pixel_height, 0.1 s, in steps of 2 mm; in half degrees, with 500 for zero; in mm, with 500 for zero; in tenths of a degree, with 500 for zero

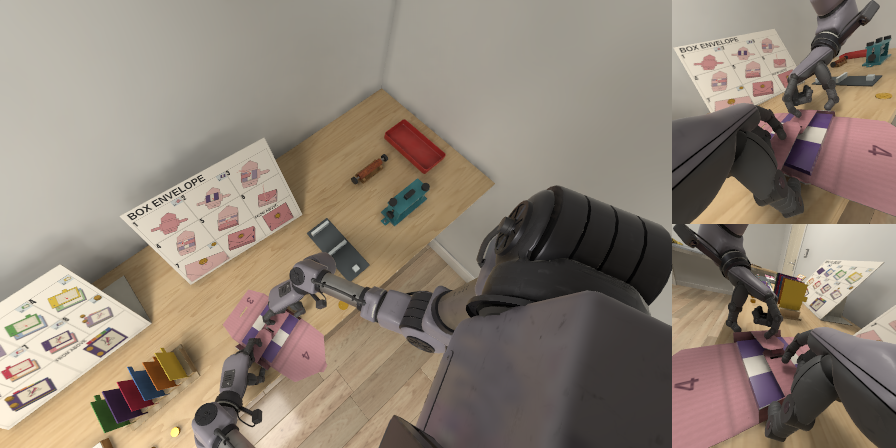R -152 942 83, -5 92 -39, -97 -15 -22, 36, tips 15 11 114, 24 82 116, 5 43 74, -11 40 66, -27 38 59. L -215 943 -23, 32 90 29, 25 22 -95, 37, tips 16 -11 115, 24 -82 116, 5 -43 74, -11 -40 66, -27 -38 59. Base. Camera 1768, 0 93 38, 100 0 0

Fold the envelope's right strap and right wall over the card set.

R285316412501501501499t500501500i500500500m500500499r500500500l500500500 L260356412500500500499t500500500i500499501m500500500r500500500l500500500 B500500500
